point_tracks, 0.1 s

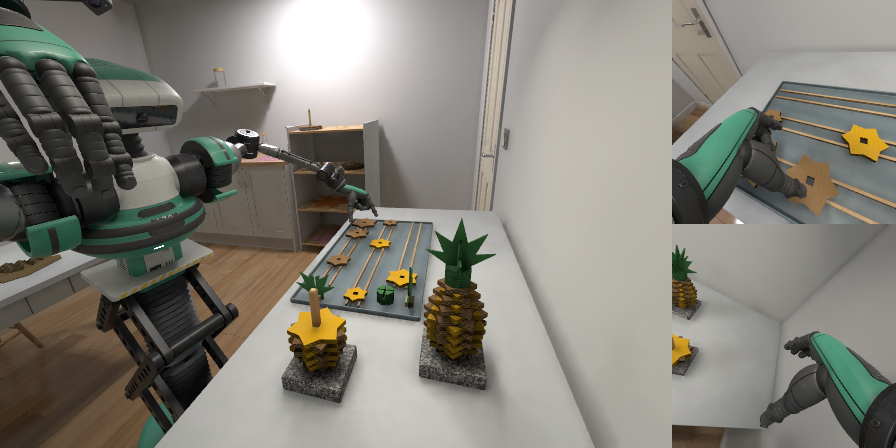R -221 -46 276, 7 93 35, 83 14 -54, 96, tips 15 -12 123, 21 106 124, 4 106 125, -13 107 122, -28 104 102. L 106 -31 1188, 22 97 -5, -92 19 -33, 64, tips 15 7 124, 15 -100 126, 6 -44 74, -10 -40 66, -22 -39 60. Base. Camera 468, -7 -93 -35
0: (30.7, 14.2, 0.234)
1: (63.6, 169.0, 0.308)
2: (115.2, 175.5, 0.245)
3: (0.015, -0.012, 0.123)
4: (0.021, 0.106, 0.124)
5: (0.004, 0.106, 0.125)
6: (-0.013, 0.107, 0.122)
7: (-0.028, 0.104, 0.102)
10: (355.6, 184.7, 1.194)
11: (352.8, 217.1, 1.174)
12: (372.3, 213.0, 1.202)
13: (0.015, 0.007, 0.124)
14: (0.015, -0.100, 0.126)
15: (0.006, -0.044, 0.074)
16: (-0.010, -0.040, 0.066)
17: (-0.022, -0.039, 0.060)
base: (0.000, 0.000, 0.000)

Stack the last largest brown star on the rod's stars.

0: (31.1, 14.4, 0.234)
1: (63.8, 169.1, 0.308)
2: (115.4, 175.7, 0.245)
10: (355.2, 183.8, 1.242)
11: (354.7, 214.9, 1.221)
12: (371.8, 210.3, 1.259)
13: (0.015, 0.006, 0.124)
17: (-0.021, -0.039, 0.060)
